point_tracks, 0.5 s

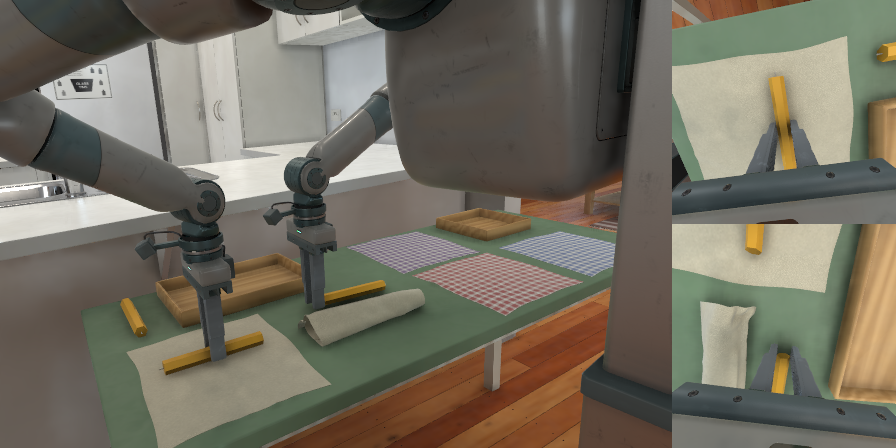R -45 157 952, 5 97 26, -51 -20 84, 23. L -207 213 786, 5 97 25, -52 -19 83, 24. Base. Camera 413, -5 -97 -25
0: (310.0, 243.5, 0.921)
1: (318.6, 302.1, 0.934)
2: (308.7, 295.1, 0.970)
10: (205.8, 281.9, 0.756)
11: (210.5, 342.1, 0.804)
12: (218.0, 352.7, 0.768)
base: (0.000, 0.000, 0.000)

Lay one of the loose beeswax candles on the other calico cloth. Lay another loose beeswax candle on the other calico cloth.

0: (310.2, 246.8, 0.925)
1: (318.3, 305.0, 0.938)
2: (309.5, 298.8, 0.971)
10: (205.7, 282.0, 0.756)
11: (210.9, 342.8, 0.802)
12: (217.6, 352.1, 0.770)
